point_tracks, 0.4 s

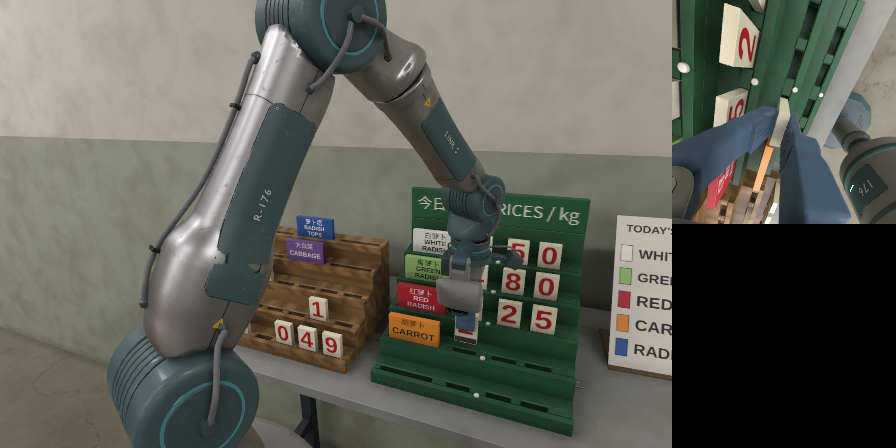R 238 179 794, 8 91 40, -42 40 -81, 11. Base. Camera 593, -6 -94 -35
0: (468.0, 263.7, 0.745)
1: (466.5, 316.3, 0.806)
2: (463.5, 326.0, 0.781)
base: (0.000, 0.000, 0.000)

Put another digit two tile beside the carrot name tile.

0: (467.3, 268.2, 0.749)
1: (465.7, 321.9, 0.805)
2: (463.8, 328.3, 0.789)
